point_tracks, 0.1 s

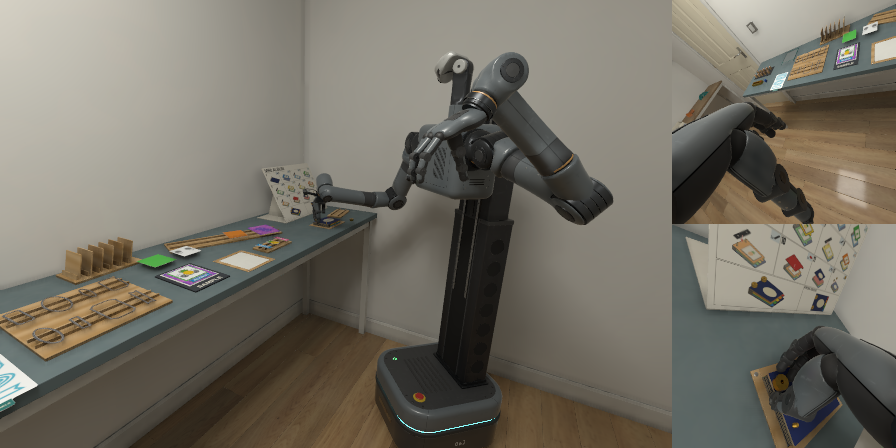R -92 -25 1656, -3 97 26, -17 -26 95, 26, tips 16 26 123, 26 71 124, 6 67 124, -13 40 65. L 212 -100 689, -3 96 27, 97 -4 25, 96, tips 17 13 122, 29 -106 123, 6 -107 125, -18 -107 121. Base. Camera 1257, 3 -96 -27
0: (316.8, 194.1, 1.625)
1: (317.0, 219.2, 1.634)
2: (315.9, 216.9, 1.678)
3: (0.016, 0.026, 0.123)
4: (0.026, 0.071, 0.124)
5: (0.006, 0.067, 0.124)
6: (-0.013, 0.040, 0.065)
10: (444.6, 113.5, 0.657)
11: (462.3, 174.5, 0.703)
12: (412.1, 174.6, 0.674)
13: (0.017, 0.013, 0.122)
14: (0.029, -0.106, 0.123)
15: (0.006, -0.107, 0.125)
16: (-0.018, -0.107, 0.121)
base: (0.000, 0.000, 0.000)

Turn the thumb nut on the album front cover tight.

0: (316.7, 194.2, 1.625)
1: (317.5, 219.2, 1.634)
2: (315.5, 216.9, 1.678)
4: (0.026, 0.072, 0.125)
6: (-0.013, 0.040, 0.066)
10: (444.5, 113.5, 0.657)
11: (462.1, 174.4, 0.703)
12: (412.0, 174.5, 0.675)
